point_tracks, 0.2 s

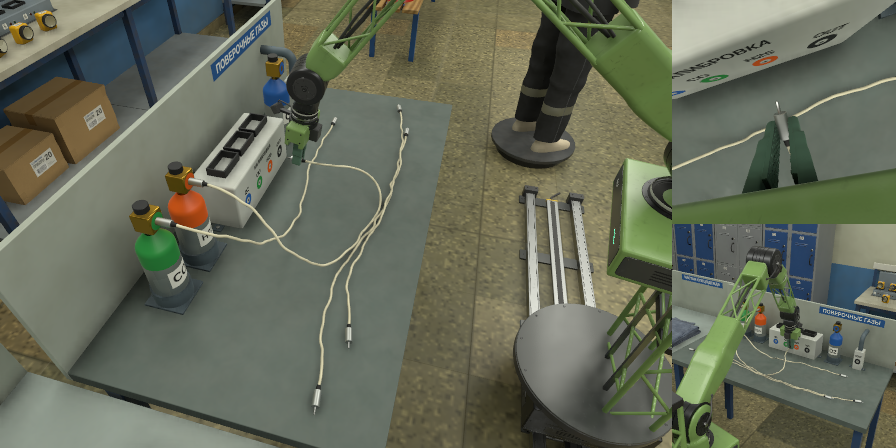R -100 -160 1199, -17 67 72, 31 -66 68, 13. Base. Camera 797, 0 -72 -69
0: (302.0, 123.4, 1.112)
1: (294.4, 165.0, 1.188)
2: (299.0, 157.9, 1.210)
base: (0.000, 0.000, 0.000)

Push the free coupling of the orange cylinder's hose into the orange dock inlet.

0: (295.5, 133.3, 1.124)
1: (289.4, 172.7, 1.204)
2: (291.9, 168.2, 1.217)
